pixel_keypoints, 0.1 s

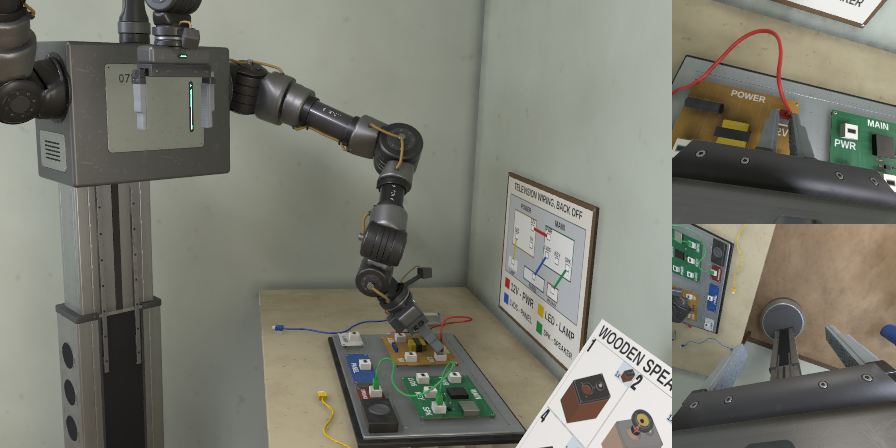R -266 -170 1221, -2 98 21, -73 13 -67, 110. L 214 257 1579, 64 73 24, 12 21 -97, 15. Base. Camera 640, 2 -98 -21

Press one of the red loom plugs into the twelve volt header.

R340236500 L564624501599686506597680497 B500500500
